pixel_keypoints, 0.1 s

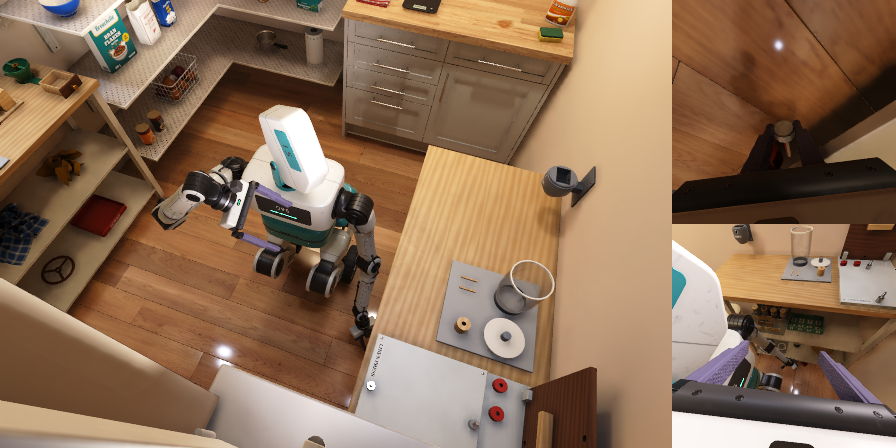R -158 5 1120, 73 38 57, -20 91 -35, 128. L 157 596 1916, 19 77 62, 87 -42 26, 36. Base. Camera 1982, 0 -52 -86

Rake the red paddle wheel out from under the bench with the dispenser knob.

L527660497534679496526685499 B500500500
